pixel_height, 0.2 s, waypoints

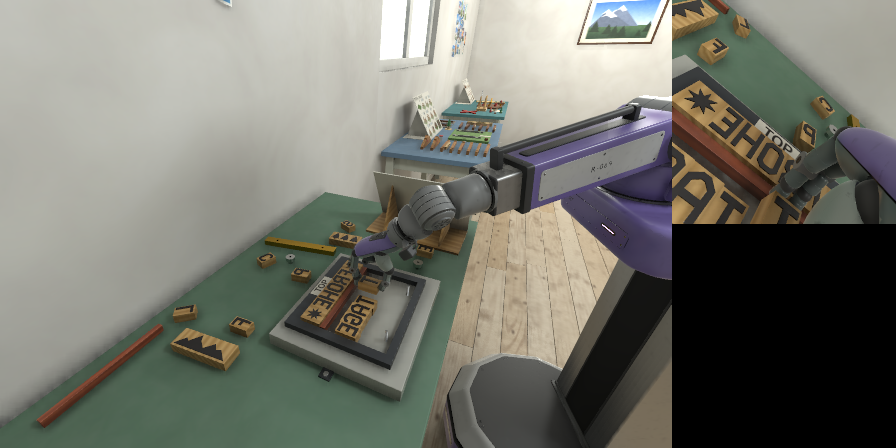R 67 455 564, 0 100 0, -89 0 46, 40, tips 15 16 122, 23 71 123, 6 71 123, -8 29 64, -17 31 56. Base. Camera 536, 0 48 88, 100 1 0

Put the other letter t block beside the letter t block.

R368286065500500500486t501520496i499491498m499489496r500500499l500500500 B499500500
